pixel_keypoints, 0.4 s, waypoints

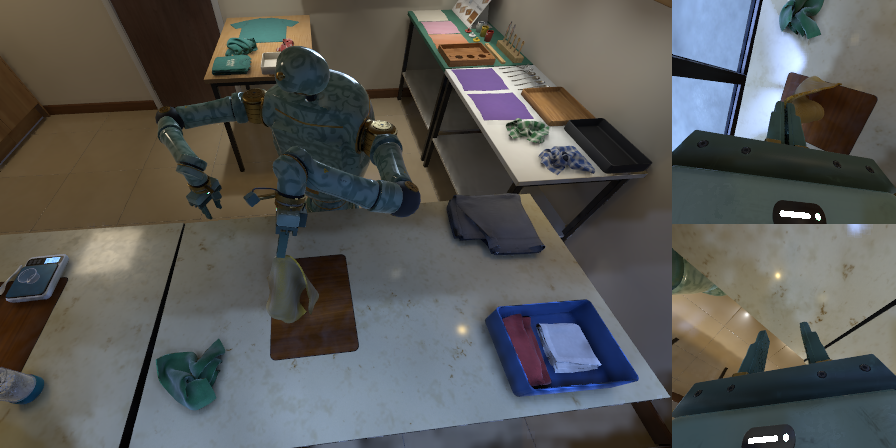R -446 -48 1093, 0 61 79, -42 72 -56, 44. L -133 67 729, -21 90 39, -17 -43 89, 2. Base. Camera 981, -1 -61 -79

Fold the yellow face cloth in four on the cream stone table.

R366444500 L442426540436493527434496535 B500500500
